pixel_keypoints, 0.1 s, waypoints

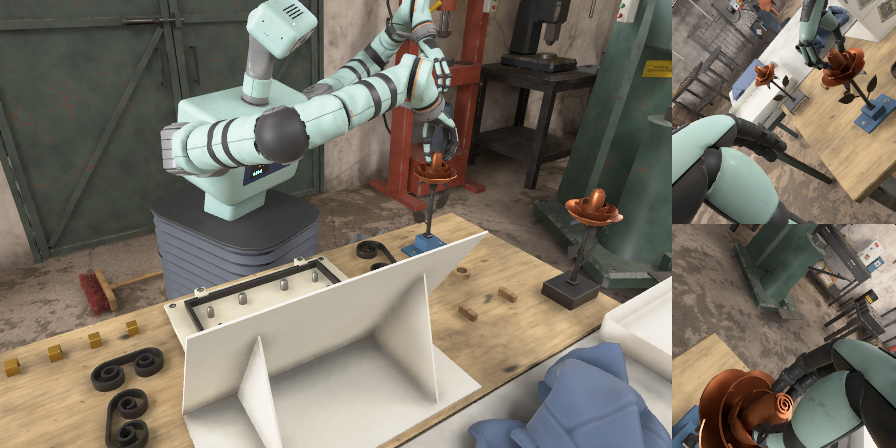R 218 -146 1010, -1 89 46, 84 -24 49, 28, tips 13 19 104, 18 60 105, 3 60 105. L 240 -354 1199, -1 88 47, -51 -40 76, 77, tips 13 6 104, 18 -84 105, 3 -84 105. Base. Camera 576, 1 -88 -47

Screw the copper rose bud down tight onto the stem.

R605316500595403499603395504t500505500i500496500m500495500 L597218500579288502606298498t500501500i500499500m500500500 B500499500
